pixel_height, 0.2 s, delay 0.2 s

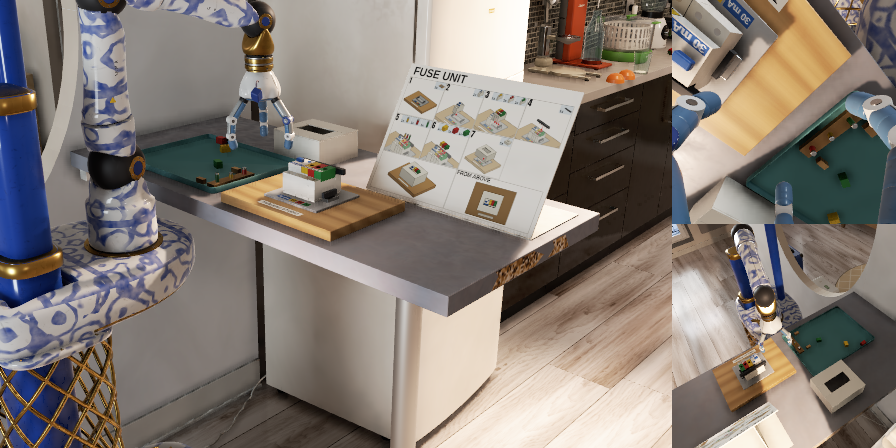R -156 489 1723, 1 100 -1, -87 1 49, 116, tips 0 -66 147, 56 33 147, -57 33 147. Base. Camera 614, 0 37 93, 100 -1 0

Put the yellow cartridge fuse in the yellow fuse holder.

R231147085501527501472t500510500i484491500m516491500 B500500500
